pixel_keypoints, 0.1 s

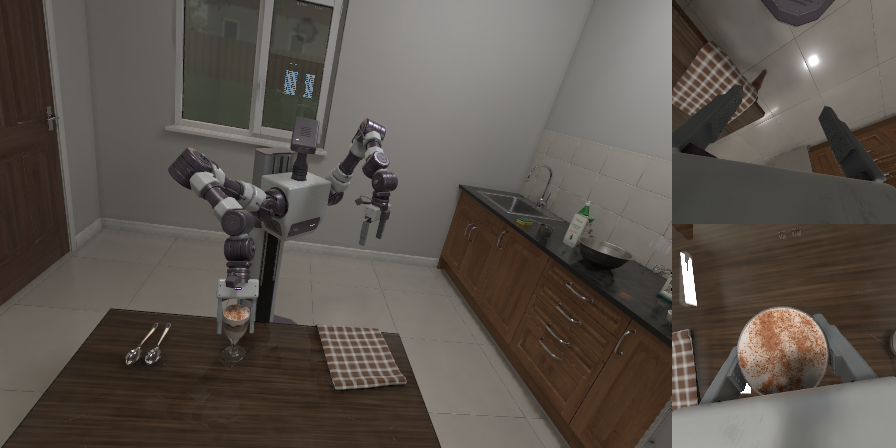R -274 292 986, 1 97 -23, -95 -6 -29, 73. L 133 55 1381, -18 91 38, 63 -19 75, 104. Camera 832, 18 -91 -38

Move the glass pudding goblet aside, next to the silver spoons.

R386598470396666462364666471 L541477500542515500524526500
